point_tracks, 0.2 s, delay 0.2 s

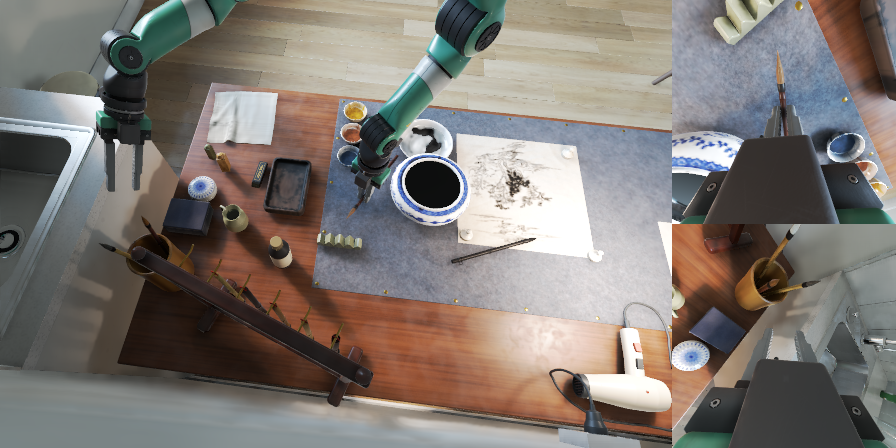R -417 -79 726, -27 85 45, -74 12 -66, 32. L 71 -71 943, -6 43 90, -81 -55 21, 8. Base. Camera 868, 1 -40 -91
0: (123.2, 123.6, 0.672)
1: (137.1, 182.4, 0.743)
2: (107.3, 183.6, 0.709)
10: (369.6, 168.9, 0.835)
11: (358.5, 192.2, 0.946)
12: (367.5, 198.1, 0.940)
base: (0.000, 0.000, 0.000)

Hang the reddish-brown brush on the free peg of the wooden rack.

0: (157.4, 126.1, 0.665)
1: (170.3, 185.1, 0.738)
2: (143.4, 188.8, 0.700)
10: (383.0, 143.5, 0.753)
11: (355.9, 175.9, 0.849)
12: (363.6, 179.8, 0.851)
